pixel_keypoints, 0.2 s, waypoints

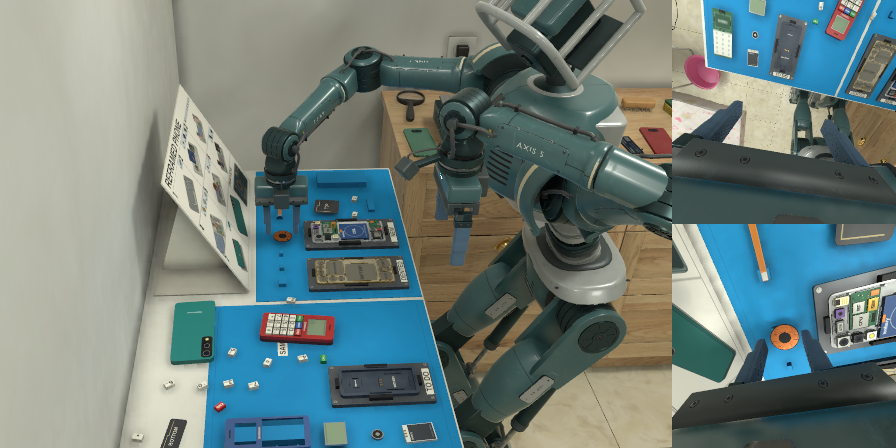R -118 8 1733, -2 82 57, 100 -3 8, 48. L 176 16 1231, -3 82 57, -8 -57 82, 110. Base. Camera 1032, 3 -82 -57

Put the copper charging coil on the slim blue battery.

R444434500430504500461503500 L621415500 B500500500
